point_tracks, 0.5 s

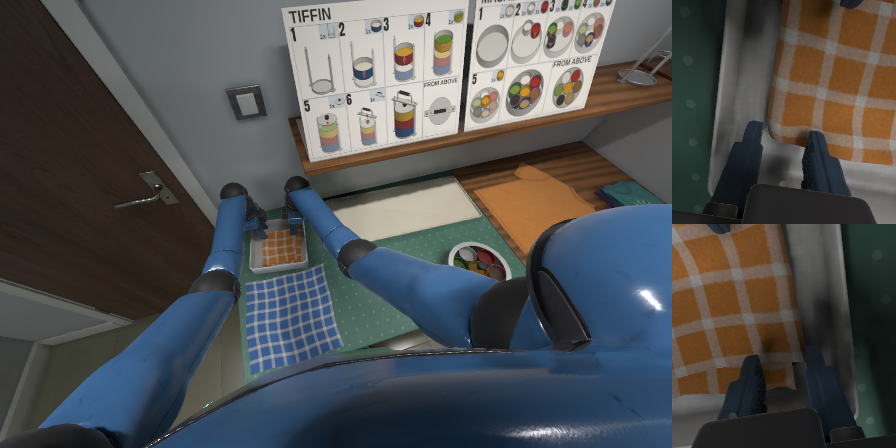R -164 15 926, -20 57 80, -16 -82 54, 32. L -276 30 915, 15 53 84, 16 82 -55, 32. Base. Camera 820, 0 -56 -83
0: (294.2, 207.6, 0.830)
1: (292.7, 232.6, 0.912)
2: (291.8, 221.4, 0.940)
10: (248.4, 213.1, 0.815)
11: (262.5, 236.6, 0.901)
12: (262.5, 225.1, 0.929)
base: (0.000, 0.000, 0.000)

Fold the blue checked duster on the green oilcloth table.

0: (293.3, 212.5, 0.764)
1: (291.6, 232.1, 0.865)
2: (290.1, 218.7, 0.881)
10: (243.7, 218.9, 0.751)
11: (259.7, 236.7, 0.856)
12: (258.9, 223.0, 0.873)
